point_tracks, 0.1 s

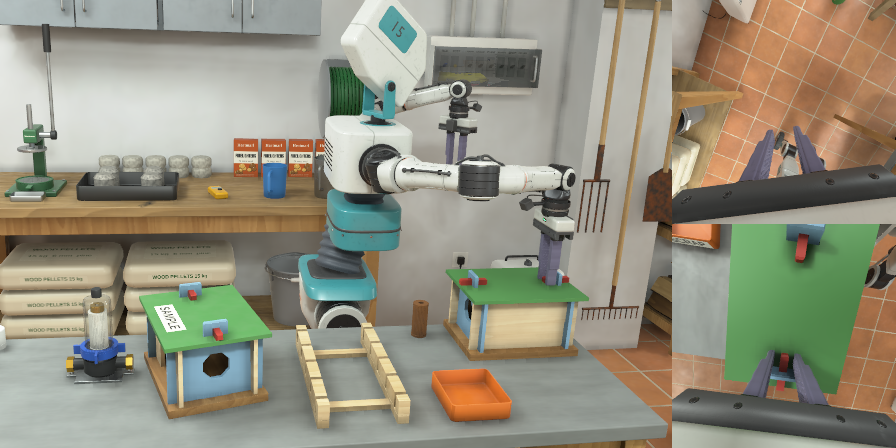R 534 135 1829, -4 96 27, -16 -27 95, 35. L 406 -200 2472, -3 96 27, 68 22 -70, 36. Base. Camera 1592, 4 -96 -28
0: (551.3, 230.8, 1.797)
1: (550.5, 280.0, 1.804)
2: (541.0, 272.7, 1.855)
10: (456.4, 129.5, 2.440)
11: (460.1, 165.8, 2.453)
12: (447.3, 163.1, 2.492)
base: (0.000, 0.000, 0.000)

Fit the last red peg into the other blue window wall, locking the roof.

0: (551.3, 230.4, 1.797)
1: (551.1, 279.9, 1.801)
2: (540.7, 271.9, 1.858)
10: (456.4, 129.5, 2.439)
11: (460.1, 165.8, 2.453)
12: (447.2, 163.1, 2.492)
